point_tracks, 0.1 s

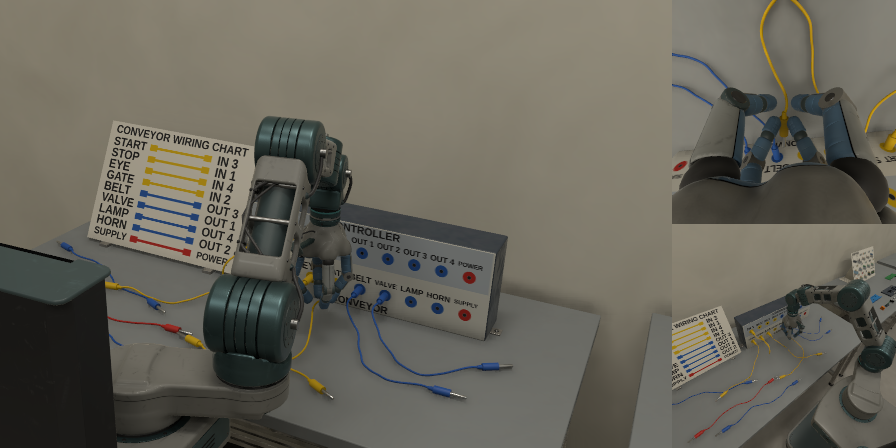R -29 141 1580, -5 92 38, -22 -38 90, 26, tips 0 -26 158, 26 0 157, 0 19 160, -19 0 160. Base. Camera 1625, 5 -92 -38
0: (323.0, 238.7, 1.535)
1: (322.7, 298.9, 1.559)
2: (318.0, 288.2, 1.601)
3: (0.000, -0.026, 0.158)
4: (0.026, 0.000, 0.157)
5: (0.000, 0.019, 0.160)
6: (-0.019, 0.000, 0.160)
base: (0.000, 0.000, 0.000)

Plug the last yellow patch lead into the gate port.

0: (322.1, 236.8, 1.564)
1: (322.1, 294.2, 1.596)
2: (317.2, 287.1, 1.623)
5: (0.000, 0.005, 0.153)
6: (-0.005, 0.000, 0.153)
